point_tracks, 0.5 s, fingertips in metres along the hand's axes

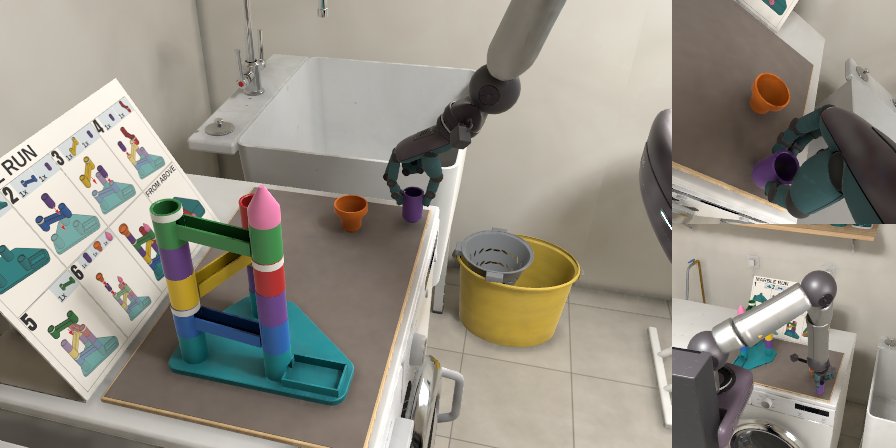R 132 -47 1098, 2 82 57, -94 -18 30, 27, tips 15 24 124, 24 65 125, 6 66 125, -10 41 58, -22 41 52. Base. Camera 1505, -2 -82 -57
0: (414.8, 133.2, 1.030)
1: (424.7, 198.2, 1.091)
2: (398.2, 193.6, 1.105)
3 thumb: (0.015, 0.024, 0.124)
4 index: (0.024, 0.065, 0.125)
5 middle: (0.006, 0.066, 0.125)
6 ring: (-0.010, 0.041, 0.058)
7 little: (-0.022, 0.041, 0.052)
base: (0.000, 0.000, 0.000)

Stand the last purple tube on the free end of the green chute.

0: (389.0, 80.0, 0.928)
1: (396.8, 154.3, 0.992)
2: (377.1, 151.2, 1.002)
3 thumb: (0.017, 0.050, 0.115)
4 index: (0.022, 0.051, 0.120)
5 middle: (0.006, 0.054, 0.120)
6 ring: (-0.011, 0.042, 0.056)
7 little: (-0.022, 0.041, 0.051)
